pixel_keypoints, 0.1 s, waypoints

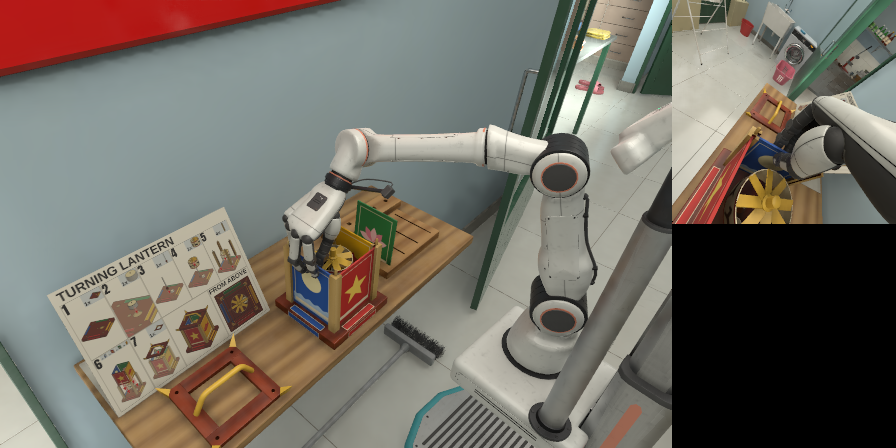R -51 99 1100, -8 82 57, -70 36 -61, 0, tips 22 56 176, 34 75 178, 9 77 177, -14 61 80, -31 60 72. Base. Camera 948, 3 -79 -61

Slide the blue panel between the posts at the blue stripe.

R480499501480559501474564500t500499500i500501500m500501500r500500500l501499501 B500499500
